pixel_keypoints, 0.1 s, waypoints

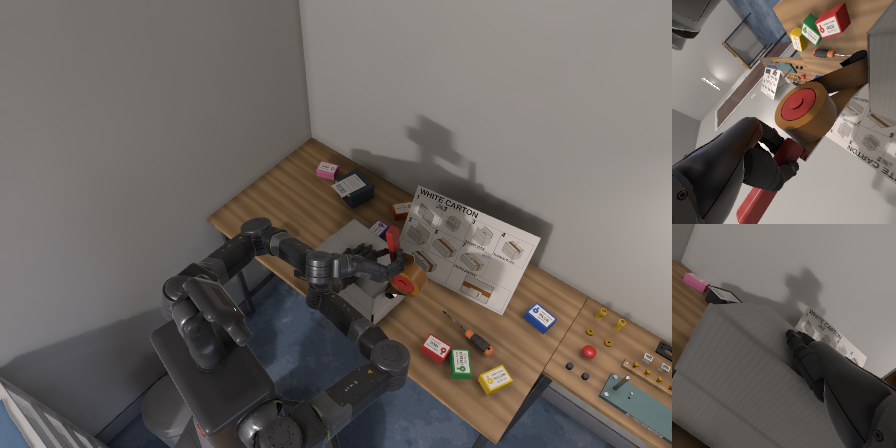R 51 163 1574, 28 29 91, 54 -84 10, 29, tips 51 105 74, 27 144 96, 4 154 102, -18 145 97, -40 123 86. L 161 80 1328, 70 -57 43, -69 -70 19, 14, tips 23 -36 123, 19 -68 127, 4 -62 124, -12 -55 121, -27 -60 109. Base. Camera 2273, -3 -62 -78

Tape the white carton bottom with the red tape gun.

R505562503511582503517567502t501499501i500498502m499497504r501499501l500501499 L525574505552531506558537503t484479489i500528489m500507497r500501500l500500500 B500500501
